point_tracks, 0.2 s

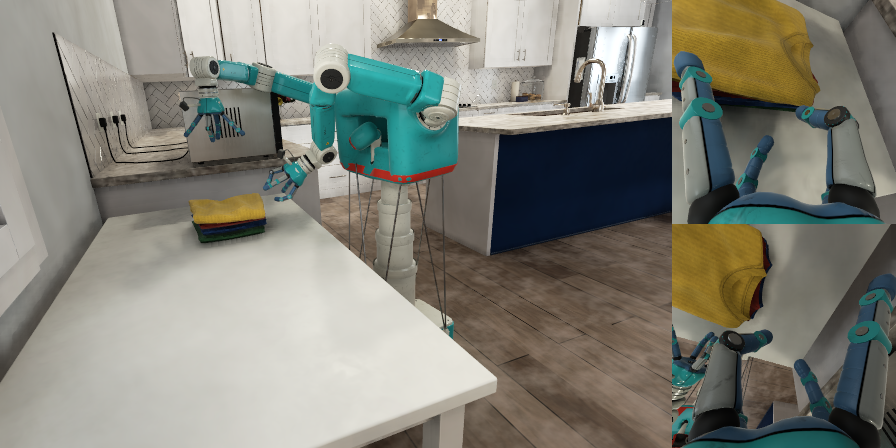R -403 -289 1269, 3 93 37, 1 -37 93, 39, tips 0 -26 123, 95 0 109, 0 26 123, -94 0 110. L -207 -107 1249, -79 60 14, -60 -80 6, 39, tips 0 26 123, 94 0 111, 0 -26 123, -95 0 109. Base. Camera 374, -6 -95 -32
0: (208.5, 98.3, 1.224)
1: (211.3, 137.6, 1.242)
2: (216.7, 134.8, 1.296)
3: (0.000, -0.026, 0.123)
4: (0.095, 0.000, 0.109)
5: (0.000, 0.026, 0.123)
6: (-0.094, 0.000, 0.110)
10: (300.1, 167.6, 1.231)
11: (266.5, 183.3, 1.250)
12: (277.2, 197.6, 1.247)
13: (0.000, 0.026, 0.123)
14: (0.094, 0.000, 0.111)
15: (0.000, -0.026, 0.123)
16: (-0.095, 0.000, 0.109)
base: (0.000, 0.000, 0.000)

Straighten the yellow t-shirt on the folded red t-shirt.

0: (208.5, 98.4, 1.224)
1: (211.3, 137.6, 1.241)
2: (216.7, 134.8, 1.296)
4: (0.097, 0.000, 0.108)
6: (-0.097, 0.000, 0.106)
10: (299.4, 168.6, 1.232)
11: (265.9, 184.0, 1.252)
12: (276.3, 198.3, 1.248)
14: (0.096, 0.000, 0.108)
16: (-0.097, 0.000, 0.107)
